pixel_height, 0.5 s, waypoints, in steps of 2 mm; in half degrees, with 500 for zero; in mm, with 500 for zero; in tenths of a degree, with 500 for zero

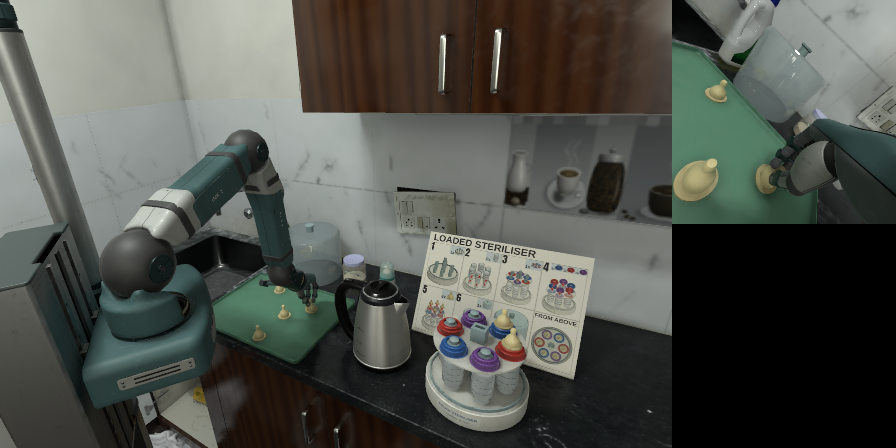R -135 702 1063, 7 99 14, 42 -16 89, 4, tips 15 38 125, 24 55 126, 6 58 125. Base. Camera 752, -3 38 92, 100 7 0

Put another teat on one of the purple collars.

R324284057500512500496t500502500i500499500m500499500 B500500500
